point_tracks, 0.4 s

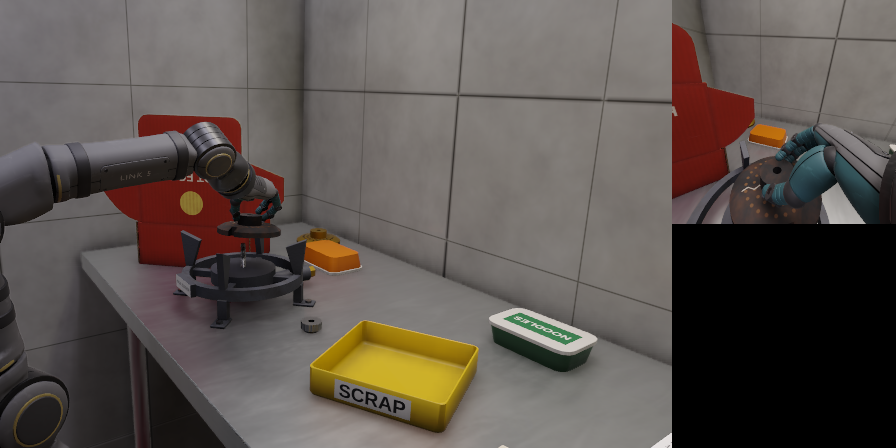R -152 -19 968, -31 58 75, 87 -14 47, 33, tips 11 15 104, 18 58 105, 3 63 106. Base. Camera 386, 3 -97 -24
0: (263.7, 167.7, 0.878)
1: (234.9, 214.5, 0.955)
2: (263.1, 210.5, 0.980)
3: (0.011, 0.015, 0.104)
4: (0.018, 0.058, 0.105)
5: (0.003, 0.063, 0.106)
base: (0.000, 0.000, 0.000)

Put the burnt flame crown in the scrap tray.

0: (296.5, 168.1, 0.783)
1: (276.0, 218.1, 0.874)
2: (299.2, 216.0, 0.884)
3: (0.015, 0.037, 0.099)
4: (0.018, 0.049, 0.103)
5: (0.004, 0.052, 0.103)
